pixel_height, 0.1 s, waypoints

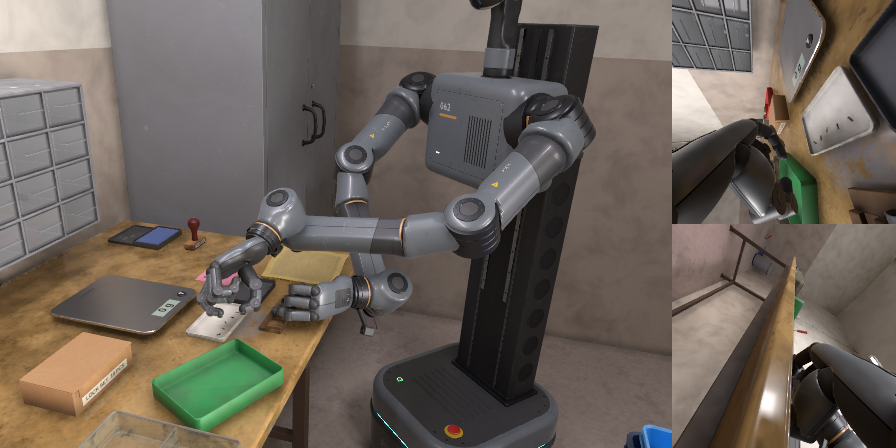R -88 494 862, -97 7 25, -25 -25 -94, 0, tips 17 37 107, 25 54 109, 6 44 66, -13 41 58. L -161 473 774, 16 67 -73, 96 7 27, 13, tips 17 -26 107, 26 -67 109, 6 -44 75, -13 -40 67. Camera 531, 1 36 93, 100 -4 0

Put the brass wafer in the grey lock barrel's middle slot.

R279302035500500499500t501503499i500497499m500500500r500500500 L230314059500500500499t500500500i500501500m500500500r500500500
